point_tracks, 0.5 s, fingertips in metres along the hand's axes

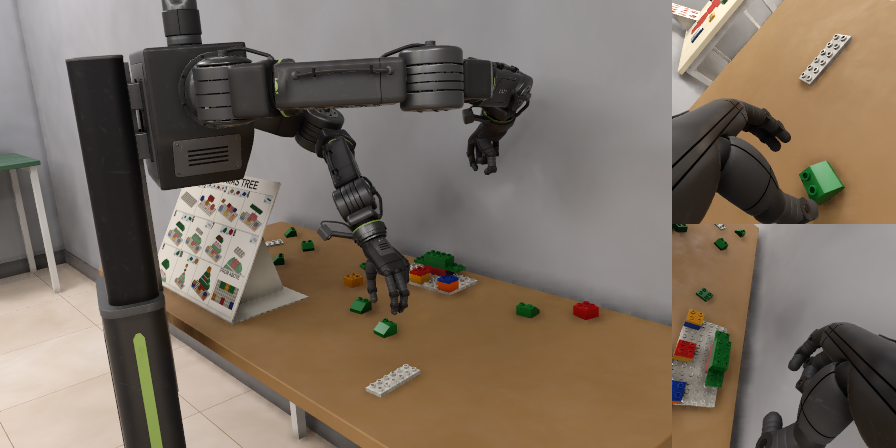R 296 -102 1304, 9 96 25, -21 -23 95, 28, tips 13 11 90, 13 67 91, 5 37 62, -8 34 55, -18 33 50. L 91 144 1181, 7 96 26, -55 -18 82, 56, tips 13 -5 104, 20 -74 105, 6 -74 105, -8 -33 56, -18 -33 49. Base. Camera 506, -8 -96 -25
0: (478.7, 113.4, 1.274)
1: (485.7, 174.7, 1.282)
2: (475.5, 171.0, 1.327)
3 thumb: (0.013, 0.011, 0.090)
4 index: (0.013, 0.067, 0.091)
5 middle: (0.005, 0.037, 0.062)
6 ring: (-0.008, 0.034, 0.055)
7 little: (-0.018, 0.033, 0.050)
10: (380.7, 238.8, 1.149)
11: (372.1, 295.6, 1.212)
12: (397.2, 307.1, 1.150)
13 thumb: (0.013, -0.005, 0.104)
14 index: (0.020, -0.074, 0.105)
15 middle: (0.006, -0.074, 0.105)
16 ring: (-0.008, -0.033, 0.056)
17 little: (-0.018, -0.033, 0.049)
base: (0.000, 0.000, 0.000)

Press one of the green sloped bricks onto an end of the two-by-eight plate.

0: (478.7, 113.4, 1.274)
1: (485.7, 174.7, 1.281)
2: (475.5, 171.0, 1.327)
3 thumb: (0.012, 0.011, 0.091)
10: (381.6, 260.1, 1.161)
11: (376.3, 317.0, 1.216)
12: (396.1, 326.4, 1.166)
13 thumb: (0.013, -0.013, 0.104)
14 index: (0.020, -0.065, 0.105)
15 middle: (0.006, -0.065, 0.105)
16 ring: (-0.008, -0.034, 0.055)
